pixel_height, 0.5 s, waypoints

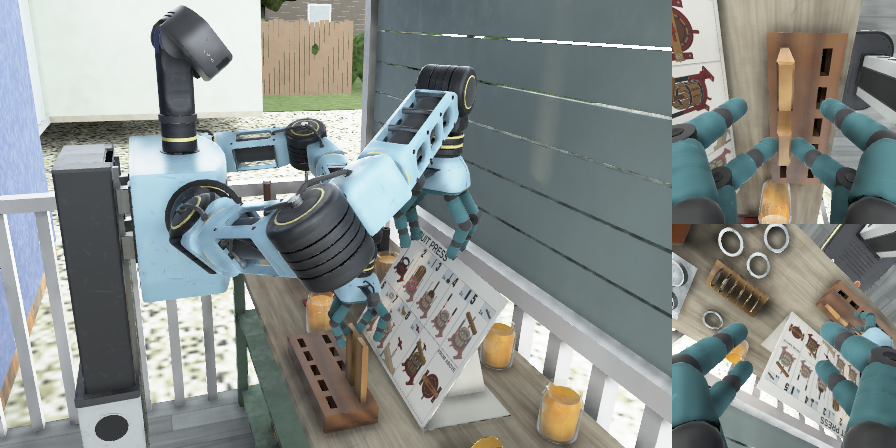R 153 308 787, 0 100 0, -84 0 54, 57, tips 19 -37 131, 19 37 132, -19 36 131, -19 -36 131. L 52 579 973, 0 100 0, -95 0 -31, 57, tips 19 36 131, 19 -37 131, -19 -12 129, -19 13 129. Base. Camera 742, 1 34 94, 100 -2 0

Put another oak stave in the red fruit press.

R433240434500500500499t500500500i500500500m500500500r500500500 L357306215500495500501t500501500i500500500m500506498r500494498 B500500500
